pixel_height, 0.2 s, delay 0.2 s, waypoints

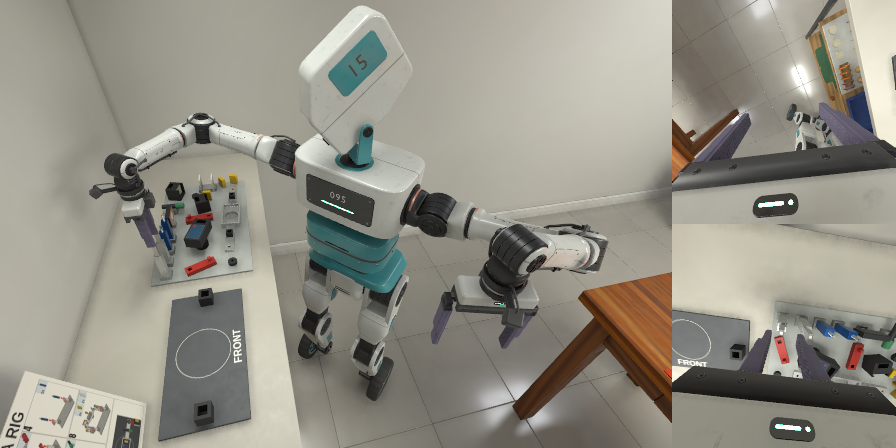R -541 796 798, 0 100 0, -24 0 97, 46. L 297 640 380, 0 100 0, -100 0 5, 128. Base. Camera 989, 3 67 74, 100 -4 0

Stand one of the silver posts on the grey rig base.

R157255112500501501500 L469337349 B500500500
